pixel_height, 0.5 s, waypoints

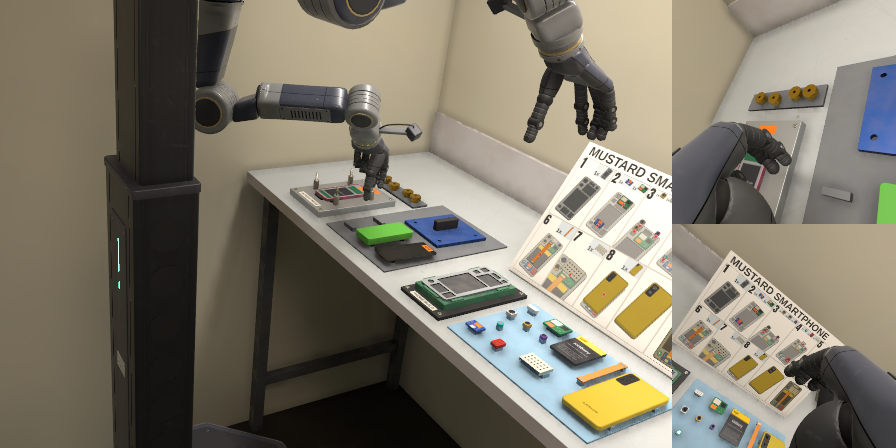R 360 298 1038, 0 100 0, 86 0 52, 96, tips 15 -12 123, 21 106 124, 4 106 125, -13 107 122, -28 104 102. L 141 596 1492, -1 100 0, -31 0 -95, 64, tips 15 -7 125, 24 -86 126, 7 -87 126, -10 -41 64, -22 -40 58. Base. Camera 679, 4 42 91, 99 -10 0

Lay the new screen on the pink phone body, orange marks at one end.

R559131381500500500500 L396208082498621499499t500500500i500500500m500500500r500501501l500500502 B500500500
